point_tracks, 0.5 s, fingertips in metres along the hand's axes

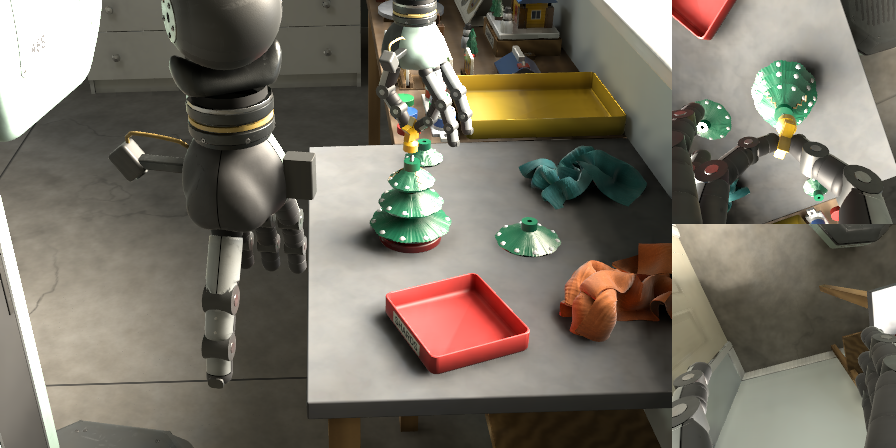R -69 62 700, 2 86 51, 19 -50 85, 126, tips 0 -75 145, 23 74 147, 0 74 147, -23 74 147. L 111 -150 1294, 3 87 50, -85 -24 47, 5, tips 0 12 143, 23 -75 146, 0 -11 145, -23 -75 146. Camera 1461, -2 -86 -50
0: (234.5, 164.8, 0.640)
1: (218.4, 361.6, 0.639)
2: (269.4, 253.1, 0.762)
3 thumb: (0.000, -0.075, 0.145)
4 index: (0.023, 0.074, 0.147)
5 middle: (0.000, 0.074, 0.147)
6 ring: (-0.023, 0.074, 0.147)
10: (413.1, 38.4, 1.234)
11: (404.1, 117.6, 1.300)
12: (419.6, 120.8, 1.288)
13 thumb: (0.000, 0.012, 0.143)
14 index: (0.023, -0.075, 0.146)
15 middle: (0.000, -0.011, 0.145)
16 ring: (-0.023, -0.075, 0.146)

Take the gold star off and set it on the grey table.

0: (235.1, 165.1, 0.640)
1: (219.2, 361.8, 0.639)
2: (269.8, 253.3, 0.762)
10: (412.8, 29.0, 1.234)
11: (404.5, 108.8, 1.298)
12: (416.9, 111.4, 1.289)
13 thumb: (0.000, 0.002, 0.138)
14 index: (0.023, -0.077, 0.145)
15 middle: (0.000, 0.006, 0.138)
16 ring: (-0.023, -0.077, 0.146)
